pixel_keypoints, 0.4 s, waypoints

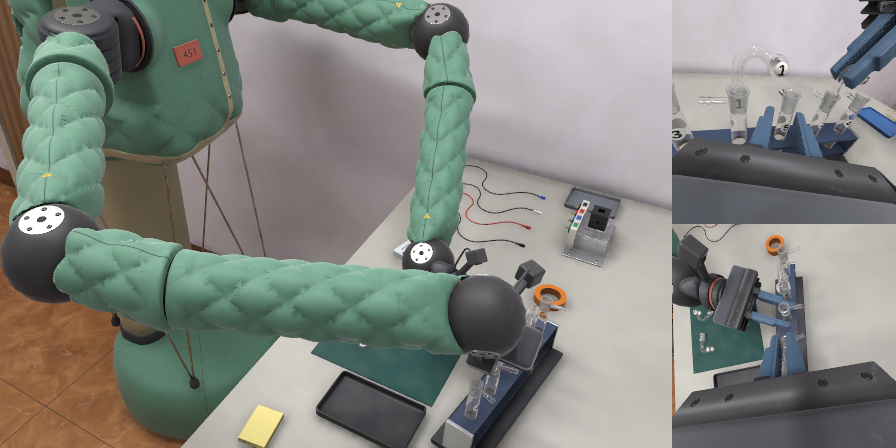R 223 171 854, 31 35 89, 85 31 -42, 8. L 261 198 934, 51 64 -58, -86 31 -41, 28. Camera 804, -1 -81 -59

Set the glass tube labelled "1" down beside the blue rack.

R653660501644676505676696496 L623611500
